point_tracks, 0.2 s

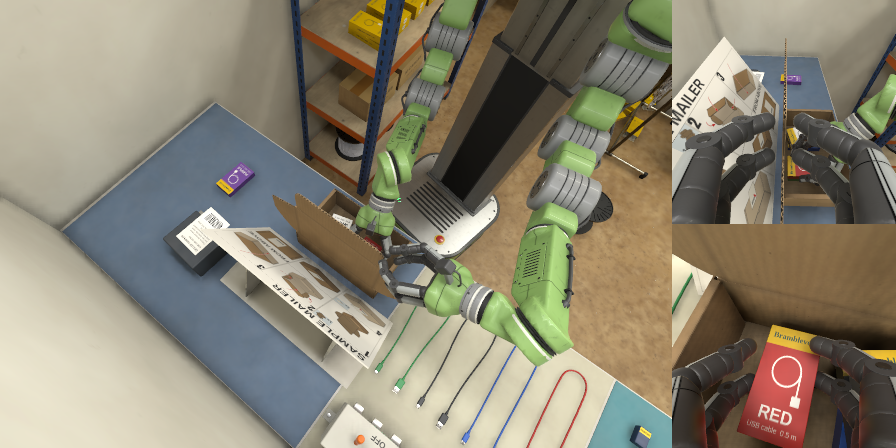R 68 88 956, -25 86 45, -93 -33 12, 45, tips 18 -31 146, 18 30 146, -18 34 147, -18 -34 147. L 106 73 689, -71 -31 63, 61 -72 33, 15, tips 18 16 147, 18 -16 146, -18 -16 147, -18 16 147. Base. Camera 1763, 2 -41 -91
0: (375.5, 216.9, 0.902)
1: (373.7, 261.9, 0.952)
2: (349.7, 253.1, 0.960)
3: (0.018, -0.031, 0.146)
4: (0.018, 0.030, 0.146)
5: (-0.018, 0.034, 0.147)
6: (-0.018, -0.034, 0.147)
10: (450.8, 290.4, 0.613)
11: (397.4, 255.4, 0.695)
12: (386.7, 269.8, 0.683)
13: (0.018, 0.016, 0.147)
14: (0.018, -0.016, 0.146)
15: (-0.018, -0.016, 0.147)
16: (-0.018, 0.016, 0.147)
base: (0.000, 0.000, 0.000)

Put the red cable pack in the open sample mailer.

0: (375.3, 217.9, 0.907)
1: (373.6, 262.6, 0.957)
2: (349.6, 253.7, 0.965)
4: (0.018, 0.031, 0.146)
5: (-0.018, 0.005, 0.139)
6: (-0.018, -0.007, 0.140)
10: (450.7, 290.5, 0.613)
11: (397.4, 255.5, 0.695)
12: (386.6, 269.9, 0.683)
13: (0.018, 0.015, 0.146)
14: (0.018, -0.016, 0.147)
